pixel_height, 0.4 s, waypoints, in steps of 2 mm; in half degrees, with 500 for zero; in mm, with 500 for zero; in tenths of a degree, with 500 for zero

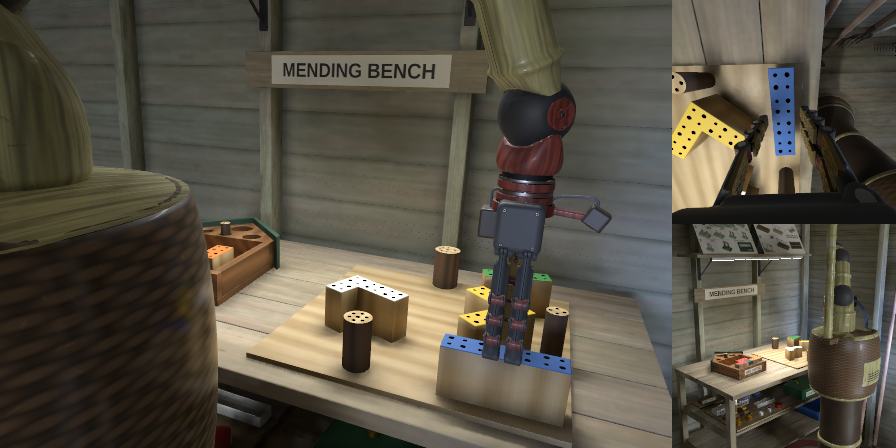R 225 291 569, -1 100 -1, -39 -1 -92, 52. Base. Camera 1240, 1 26 97, 100 -3 0

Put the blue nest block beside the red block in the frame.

R502347464501499500500 B500500500
